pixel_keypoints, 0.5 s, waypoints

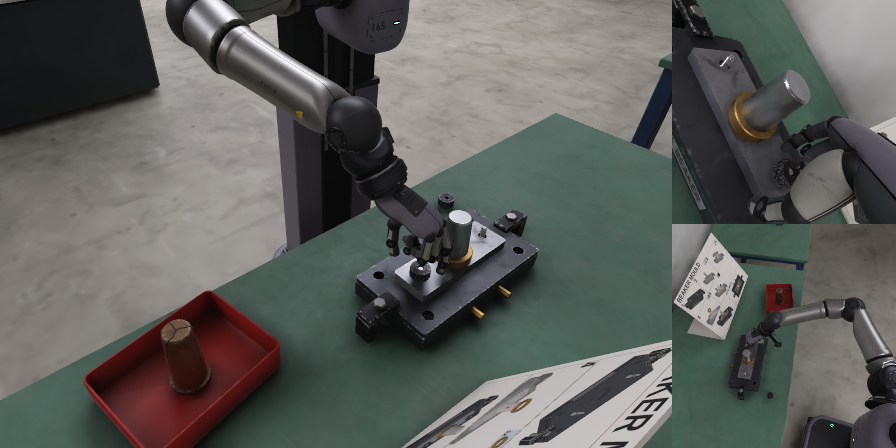R 108 45 654, -1 77 64, 85 34 -40, 34, tips 12 10 104, 13 77 105, 5 36 62, -8 34 55. Base. Camera 515, 1 -77 -64

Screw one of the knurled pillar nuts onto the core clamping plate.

R580446488554545488587565490t499500500i499491500m500501499r500500499 B500500500
